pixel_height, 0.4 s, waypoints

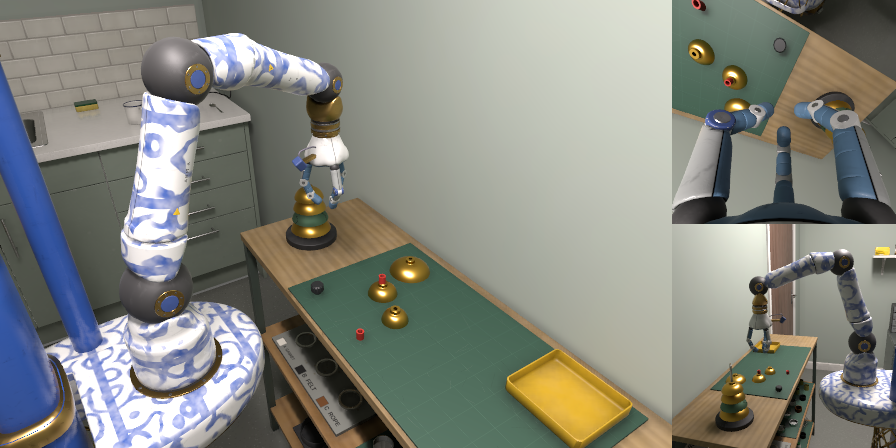R -30 490 937, 0 100 0, -42 0 91, 28, tips 0 -22 146, 19 11 146, -19 11 146. Base. Camera 706, -1 51 86, 100 3 0

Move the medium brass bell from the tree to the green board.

R310156256501467500499t500500500i500500500m501500500 B500500500
